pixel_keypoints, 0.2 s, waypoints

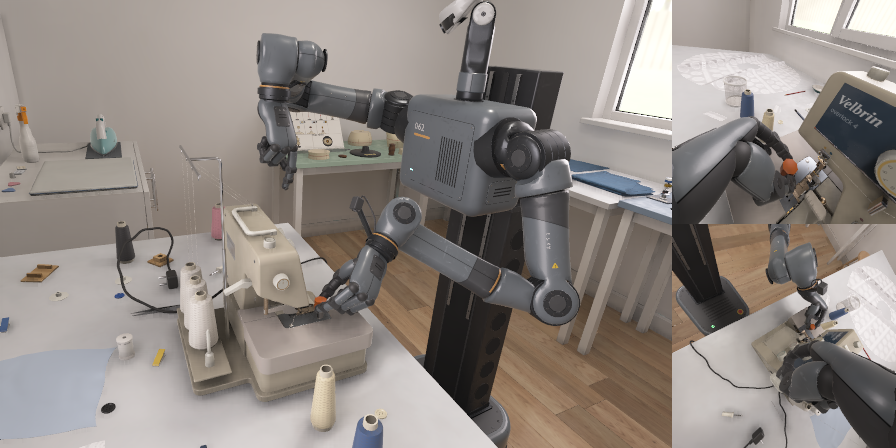R -147 -130 928, -49 61 62, 50 78 -36, 0, tips 35 77 95, 30 110 121, 6 40 65, -13 38 60. L -22 147 801, -76 59 27, -10 -52 85, 6, tips 16 -31 123, 25 -62 125, 6 -45 64, -14 -43 56. Base. Camera 1312, 6 -92 -38

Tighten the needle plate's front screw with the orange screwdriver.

R455346500t500500500i500500500m500500500r500500500 L537557517486610498488622505t504488497i499510497m500500500r500500500 B500500500
